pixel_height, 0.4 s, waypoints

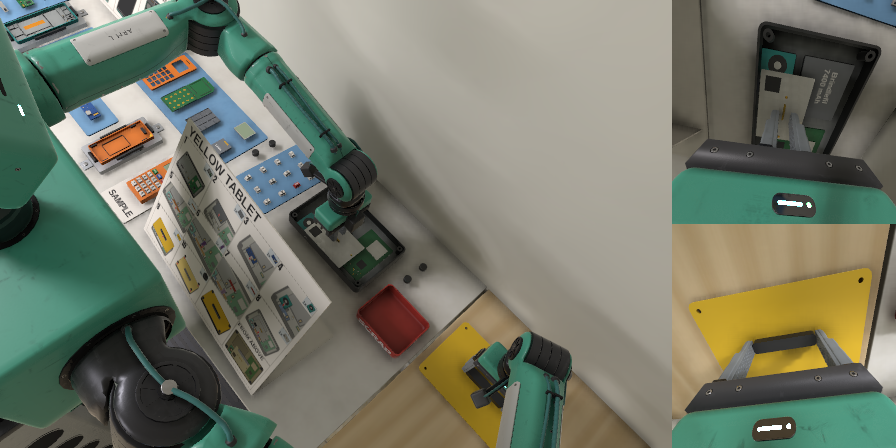R 400 929 178, 0 100 0, -66 0 75, 89. L 105 901 485, 0 100 -1, 75 0 66, 16. Base. Camera 948, 10 87 49, 99 -11 0

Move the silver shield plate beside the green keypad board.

R486386017500500500490 L335235029500500500500 B500500500
